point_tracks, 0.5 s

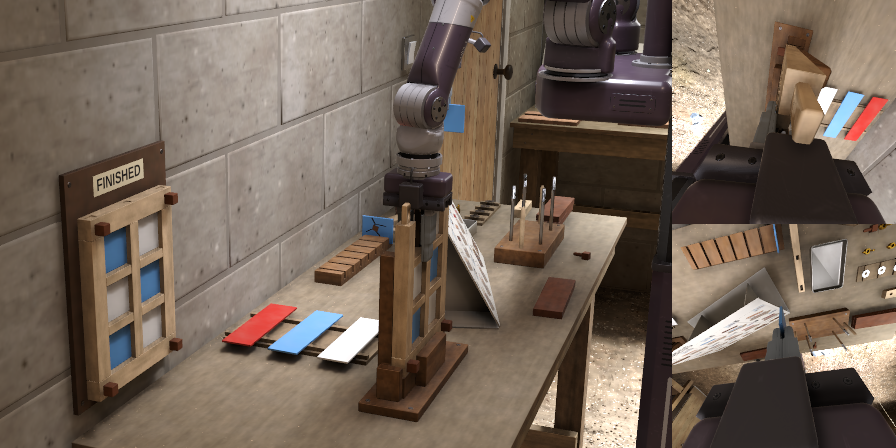R 230 -258 2260, 0 96 28, 38 -26 89, 4. L 123 41 1615, -1 96 28, -93 -11 35, 23. Base. Camera 710, 1 -96 -27
0: (444.0, 46.7, 2.227)
1: (440.6, 103.8, 2.250)
2: (443.8, 102.1, 2.271)
10: (417.5, 173.7, 1.581)
11: (401.8, 248.2, 1.622)
12: (428.9, 251.5, 1.607)
base: (0.000, 0.000, 0.000)

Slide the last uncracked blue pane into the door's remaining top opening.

0: (444.9, 45.5, 2.202)
1: (442.3, 103.2, 2.226)
2: (444.1, 101.7, 2.245)
10: (417.7, 158.0, 1.575)
11: (398.6, 232.8, 1.618)
12: (432.5, 236.8, 1.599)
